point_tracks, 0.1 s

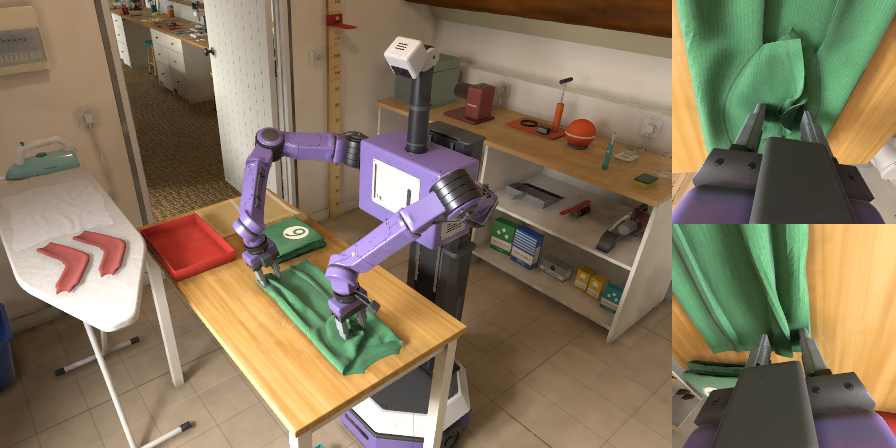R -204 164 1575, 20 76 62, -77 51 -37, 42. L 46 280 1371, 14 80 59, 79 -44 42, 52. Base. Camera 1763, 0 -86 -50
0: (257.6, 247.7, 1.500)
1: (277.3, 270.4, 1.586)
2: (260.8, 281.5, 1.563)
10: (346.6, 295.1, 1.300)
11: (362.3, 320.0, 1.386)
12: (341.6, 334.1, 1.356)
base: (0.000, 0.000, 0.000)

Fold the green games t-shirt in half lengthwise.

0: (260.5, 246.8, 1.506)
1: (280.2, 269.3, 1.592)
2: (263.8, 280.4, 1.569)
10: (351.2, 292.7, 1.309)
11: (366.6, 317.5, 1.395)
12: (346.2, 331.5, 1.364)
